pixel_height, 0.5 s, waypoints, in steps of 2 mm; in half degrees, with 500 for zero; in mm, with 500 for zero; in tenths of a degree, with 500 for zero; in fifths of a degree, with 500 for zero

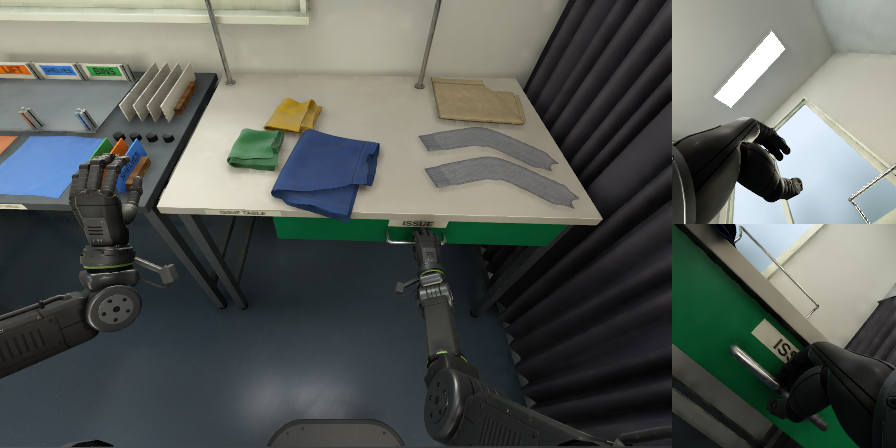R 222 713 476, 2 71 71, 2 -71 71, 22, tips 13 22 105, 18 57 105, 3 57 105, -11 58 102, -24 57 92. L -321 333 352, 0 -3 100, 0 100 3, 32, tips 13 -17 104, 18 -62 106, 4 -62 106, -10 -62 102, -23 -64 92. Base. Head 0 53. Camera 1393, 0 80 60, 100 0 0

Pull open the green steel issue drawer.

R415241340500499500483t500509500i500489500m500490500r500492500l500490500 L128171530500500500499t500500500i499501500m500500500r500500500l500500500 B499500500
